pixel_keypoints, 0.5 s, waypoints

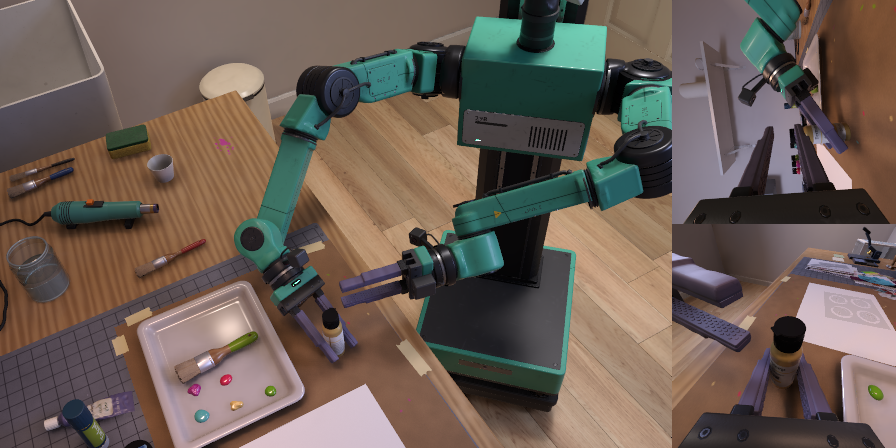R 8 203 1072, 61 78 -13, -75 52 -41, 31. L 20 111 1046, -95 26 -15, 8 69 72, 29. Camera 934, -8 -69 -72

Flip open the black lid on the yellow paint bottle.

R460598502513674500495695505 L573579496504621495502596498
